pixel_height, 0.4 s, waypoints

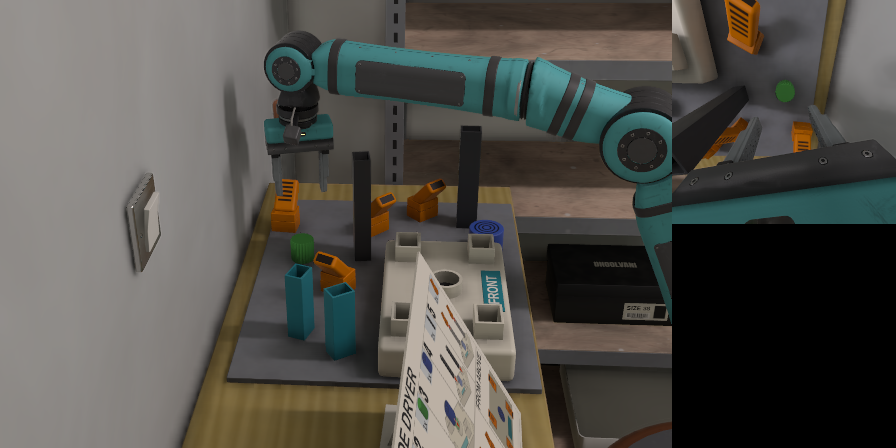R -77 718 1422, 0 100 0, -99 0 -16, 66. Base. Camera 873, -1 49 87, 100 2 0

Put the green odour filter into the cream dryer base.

R301192141500501500500 B500500500
